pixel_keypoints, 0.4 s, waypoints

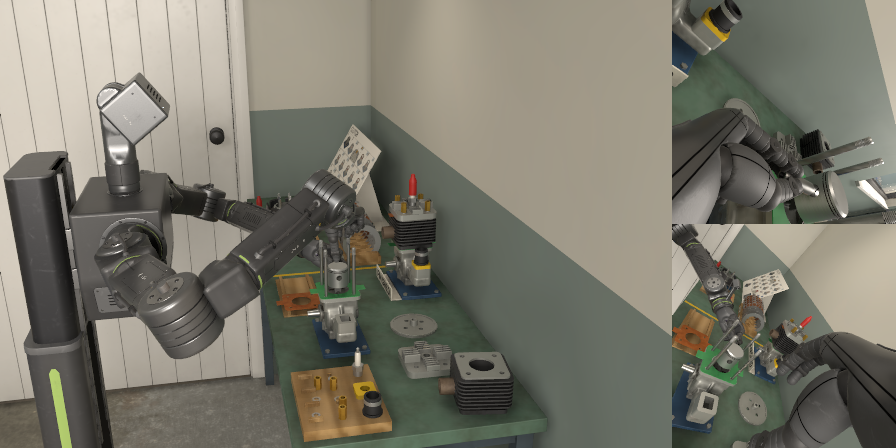R 7 37 1277, 8 79 61, 19 -61 77, 56, tips 13 5 105, 20 73 106, 5 73 106, -9 34 55, -18 33 51. L -5 88 1613, 14 27 -95, -94 -27 -22, 1, tips 12 -32 104, 20 -42 106, 5 -50 105, -9 -36 47, -18 -35 43. Base. Camera 776, -2 -94 -34

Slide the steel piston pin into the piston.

R498448500499549498507508502t500500500i500500500m500499500r500500500l500500500 L489528497493554499500556498t499490496i499500500m500509496r500500500l500500500
